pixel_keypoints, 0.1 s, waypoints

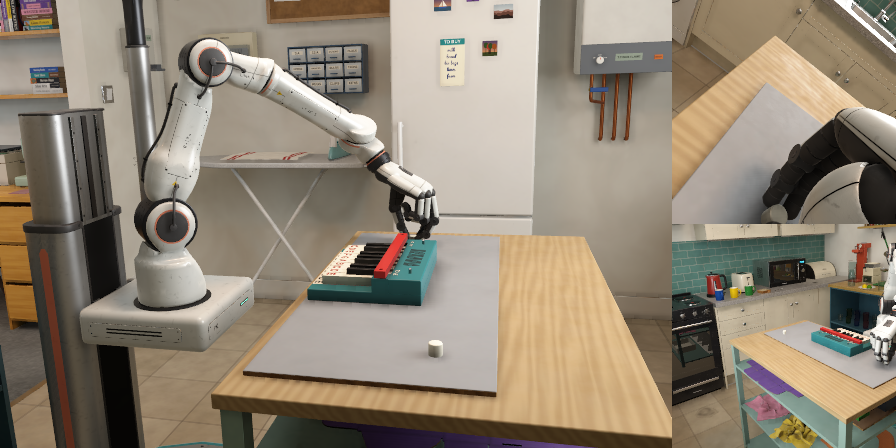R 197 26 1636, 4 97 22, 97 2 -25, 12, tips 21 49 176, 34 81 179, 9 82 178, -14 57 92, -30 56 84. Base. Camera 434, -3 -97 -22

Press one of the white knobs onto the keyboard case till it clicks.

R575435498571504497580505499t503527491i497485494m500490495r500500494l501501494 B501500500
